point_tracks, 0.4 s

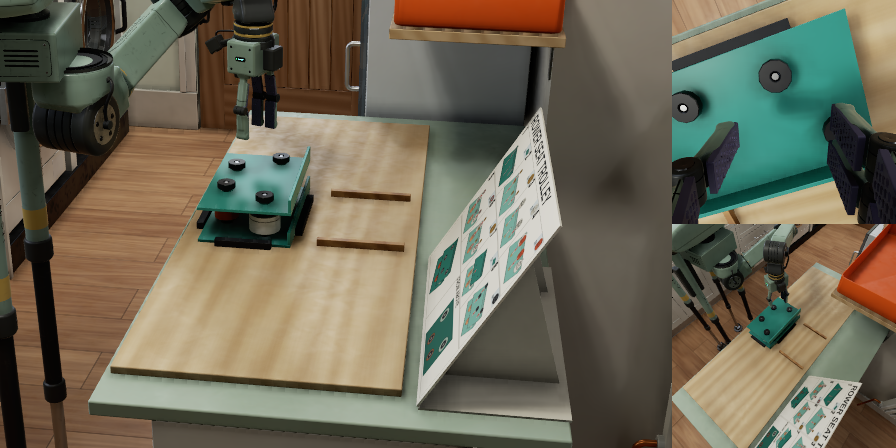R -138 -169 1874, -3 91 42, 43 -37 82, 60. Base. Camera 796, 2 -91 -42
0: (252.4, 52.3, 1.824)
1: (240.7, 129.1, 1.841)
2: (264.3, 115.2, 1.907)
base: (0.000, 0.000, 0.000)

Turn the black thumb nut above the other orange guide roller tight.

0: (280.3, 34.5, 1.903)
1: (277.5, 109.2, 1.917)
2: (282.8, 94.6, 1.989)
